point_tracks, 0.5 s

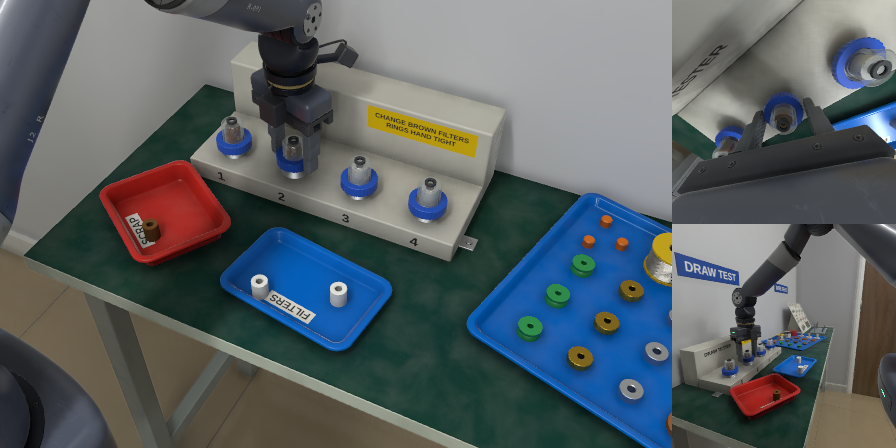R -59 -101 1022, 0 70 72, 72 50 -48, 56. Base. Camera 722, 0 -70 -71
0: (289.8, 82.0, 0.936)
1: (275.3, 140.8, 1.040)
2: (312.1, 164.7, 1.003)
base: (0.000, 0.000, 0.000)

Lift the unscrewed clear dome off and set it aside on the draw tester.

0: (288.9, 71.7, 0.923)
1: (274.4, 132.3, 1.027)
2: (311.6, 156.2, 0.990)
